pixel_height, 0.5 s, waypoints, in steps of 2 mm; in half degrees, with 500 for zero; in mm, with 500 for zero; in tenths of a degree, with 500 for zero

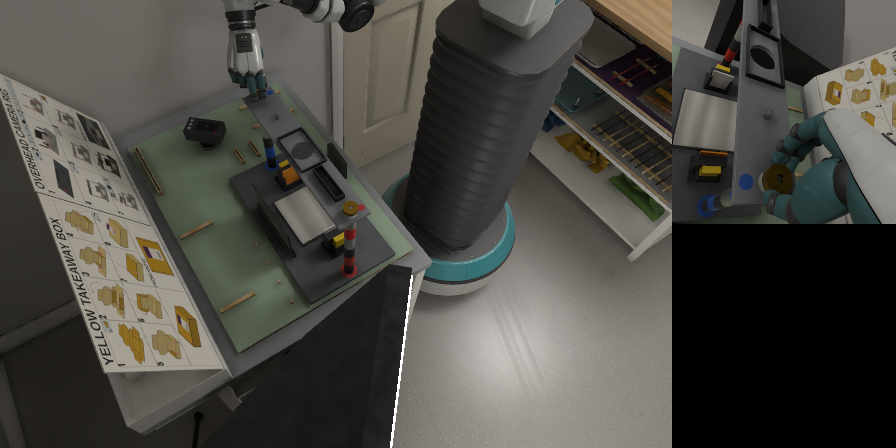R -188 838 887, 1 100 0, 11 0 -99, 24, tips 16 27 124, 24 65 125, 7 66 125, -10 40 59, -21 39 53. Base. Camera 1948, -1 85 53, 100 1 0

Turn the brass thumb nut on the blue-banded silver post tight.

R258088555501627500486t500511497i499497499m500493498r500501499l500501498 B500500500
